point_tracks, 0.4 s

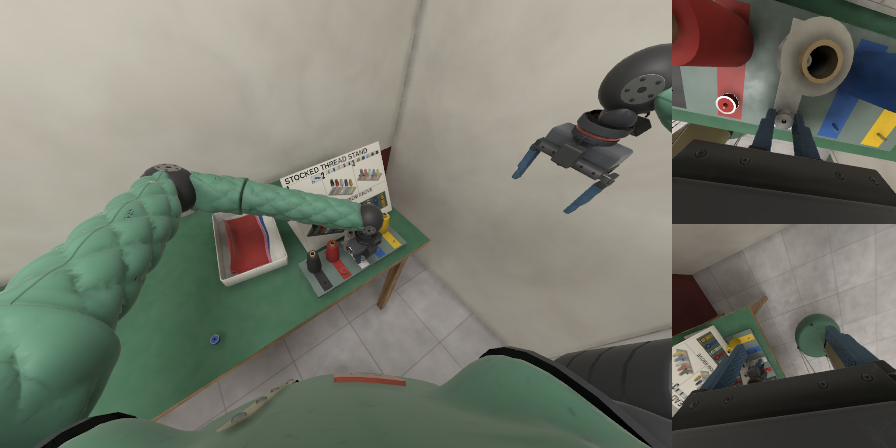R 451 -76 493, 0 64 77, 43 70 -57, 110. L 93 120 811, 0 64 77, 84 -42 35, 24. Base. Head -8 50. Camera 745, 0 -64 -77
0: (590.9, 136.8, 0.400)
1: (516.2, 171.2, 0.530)
2: (573.7, 207.9, 0.456)
10: (364.2, 236.7, 0.719)
11: (365.8, 253.7, 0.819)
12: (356.0, 259.6, 0.804)
base: (0.000, 0.000, 0.000)
head: (-0.141, 0.872)

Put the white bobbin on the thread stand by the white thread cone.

10: (363.8, 238.7, 0.728)
11: (364.8, 255.7, 0.827)
12: (356.4, 260.7, 0.813)
